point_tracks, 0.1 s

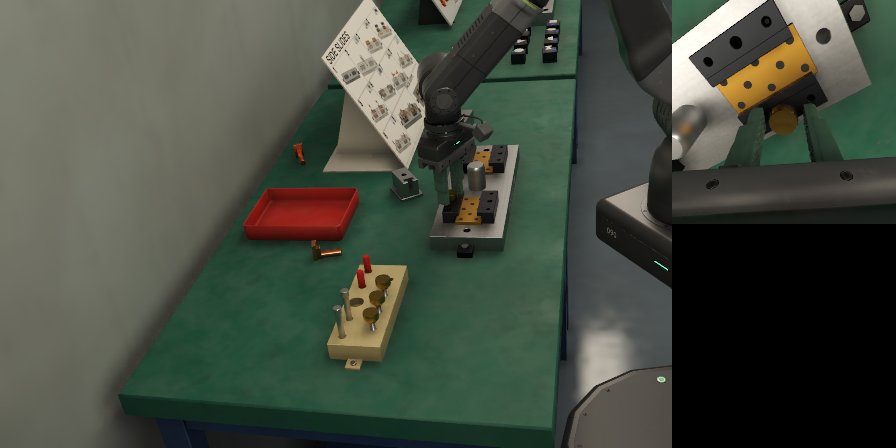R 211 -57 1533, 15 85 50, -65 47 -59, 33. Base. Camera 830, -15 -85 -51
0: (444.0, 132.8, 1.473)
1: (457.7, 185.4, 1.549)
2: (441.1, 198.4, 1.518)
base: (0.000, 0.000, 0.000)

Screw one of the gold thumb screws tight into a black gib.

0: (443.6, 132.9, 1.473)
1: (450.7, 184.8, 1.556)
2: (447.8, 199.2, 1.512)
